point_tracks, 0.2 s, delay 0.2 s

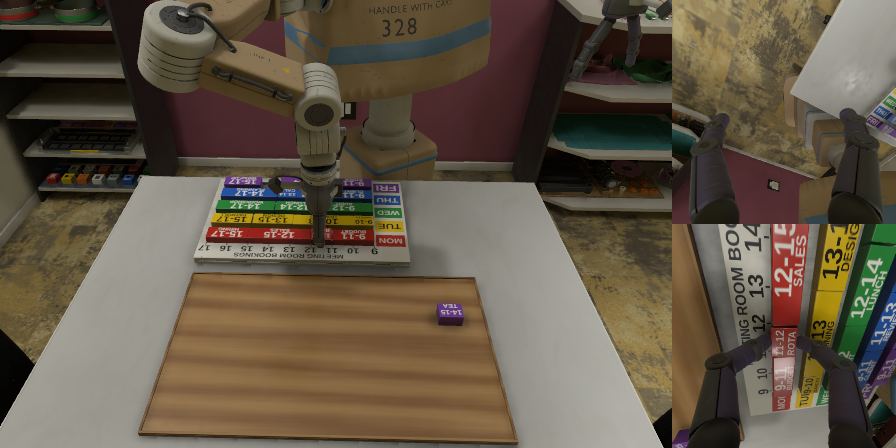R -29 17 973, 0 67 74, 3 -74 67, 25, tips 0 -21 145, 0 20 146. L 501 -294 956, -1 78 63, -88 30 -37, 126, tips 0 75 146, 0 -74 147. Base. Camera 661, 0 -78 -63
0: (318.3, 185.7, 0.884)
1: (319.3, 240.9, 0.957)
2: (320.5, 223.1, 0.988)
3: (0.000, -0.021, 0.145)
4: (0.000, 0.020, 0.146)
10: (627.1, -2.6, 0.881)
11: (576.1, 72.6, 0.929)
12: (629.7, 58.3, 0.984)
13: (0.000, 0.075, 0.146)
14: (0.000, -0.074, 0.147)
base: (0.000, 0.000, 0.000)

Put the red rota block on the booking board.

0: (318.3, 185.8, 0.884)
1: (319.1, 242.7, 0.954)
2: (320.6, 221.7, 0.990)
3: (0.000, -0.026, 0.146)
4: (0.000, 0.025, 0.146)
10: (627.2, -2.6, 0.881)
11: (576.2, 72.7, 0.929)
12: (629.8, 58.3, 0.983)
